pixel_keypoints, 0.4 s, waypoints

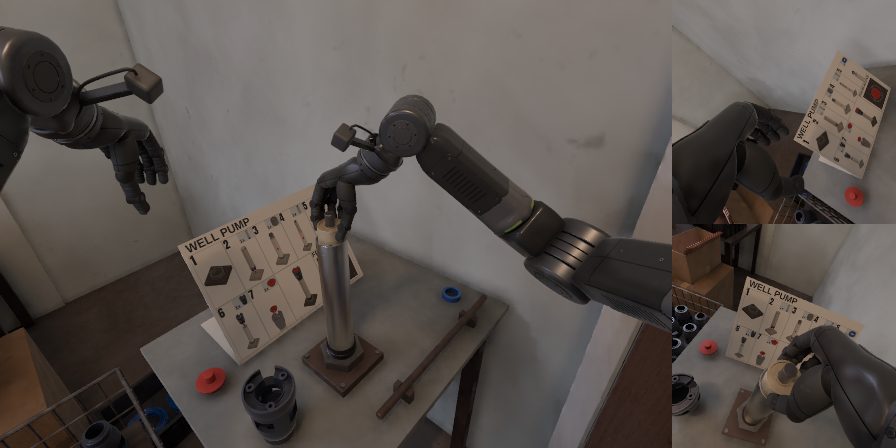R -11 7 626, -17 93 33, -64 -36 68, 39, tips 15 20 124, 21 73 126, 4 74 126, -12 65 121, -27 68 109. L -264 -49 509, 6 76 64, 9 64 -77, 56, tips 15 -11 124, 22 -83 126, 4 -83 126, -12 -83 122, -28 -85 110. Base. Camera 665, -7 -86 -50

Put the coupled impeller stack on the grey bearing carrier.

R505403499505514496482495502t500499500i500501500m500501500r500502500l500502500 L276325501307469504322427498t500500500i500500500m500499500r500500500l500500500 B500500500
